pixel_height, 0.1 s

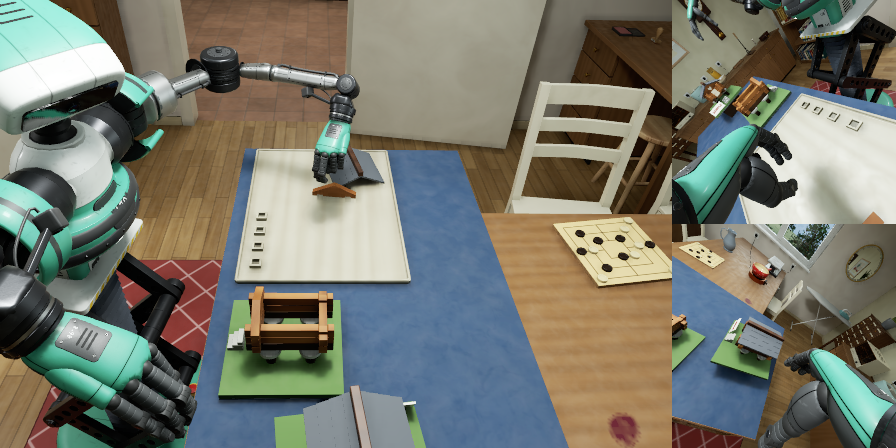R -204 515 309, 0 100 0, 99 0 -13, 96, tips 15 -12 123, 21 106 124, 4 106 125, -13 107 122, -28 104 102. L -7 764 1106, -2 100 0, 34 1 94, 26, tips 15 -26 125, 24 -67 126, 6 -68 125, -10 -40 66, -21 -39 60. Base. Camera 915, 2 64 76, 100 -3 0

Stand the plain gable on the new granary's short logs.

R133398400 L330170121501483499499t500501500i500500500m500500500r500500500l500500500 B500500500
